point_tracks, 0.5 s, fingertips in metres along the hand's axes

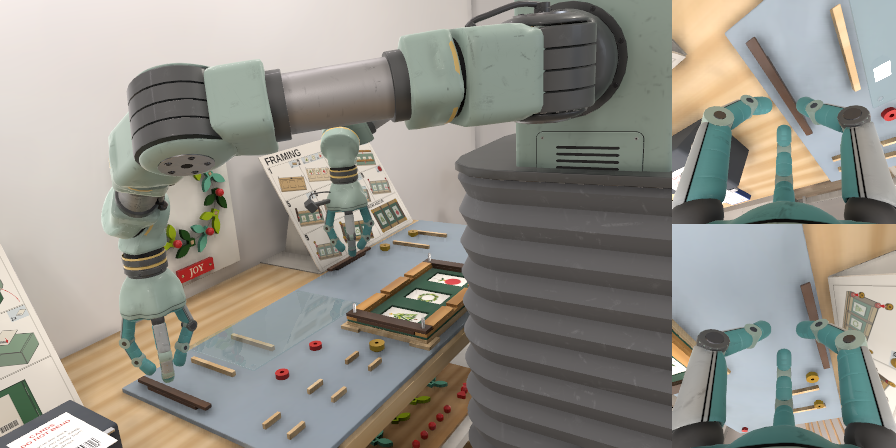R 34 49 1319, 10 95 30, -5 -30 95, 32, tips 0 -24 146, 20 12 146, -20 12 146. L -253 209 884, 9 95 28, 60 -28 75, 31, tips 0 24 147, 20 -11 147, -21 -12 147. Base. Camera 492, -9 -95 -28
0: (345.0, 192.8, 1.283)
1: (351.2, 249.2, 1.295)
2: (349.5, 241.3, 1.344)
3 thumb: (0.000, -0.024, 0.146)
4 index: (0.020, 0.012, 0.146)
5 middle: (-0.020, 0.012, 0.146)
10: (149.7, 289.2, 0.850)
11: (177.9, 356.3, 0.904)
12: (149.7, 372.2, 0.865)
13 thumb: (0.000, 0.024, 0.147)
14 index: (0.020, -0.011, 0.147)
15 middle: (-0.021, -0.012, 0.147)
base: (0.000, 0.000, 0.000)

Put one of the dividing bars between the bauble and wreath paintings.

0: (334.3, 190.7, 1.319)
1: (347.8, 243.8, 1.337)
2: (330.7, 240.3, 1.371)
4 index: (0.021, 0.012, 0.146)
5 middle: (-0.020, 0.011, 0.146)
10: (149.8, 289.2, 0.850)
11: (178.1, 356.3, 0.904)
12: (149.5, 372.2, 0.865)
14 index: (0.021, -0.012, 0.147)
